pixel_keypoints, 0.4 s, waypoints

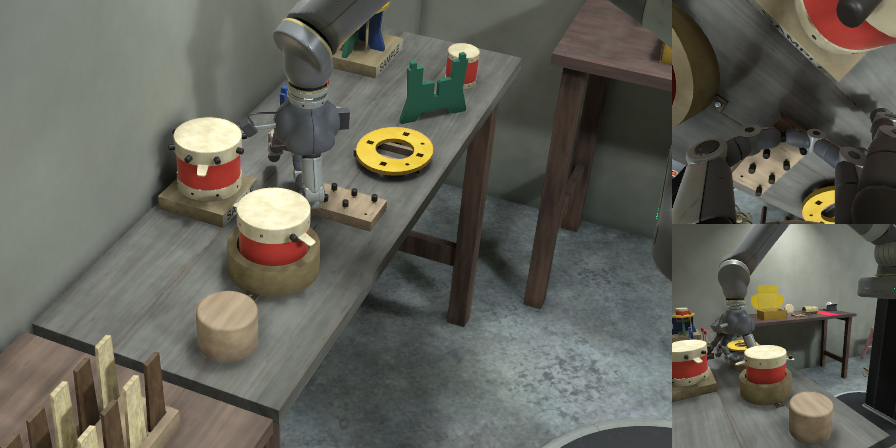R -49 -46 1770, -4 80 60, -20 -59 78, 4, tips 0 -16 157, 30 114 165, 0 12 159, -30 112 167. Camera 1021, 3 -81 -58

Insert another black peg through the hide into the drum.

R470354498469456499467445497t500511494i500487508m500482490r500490506
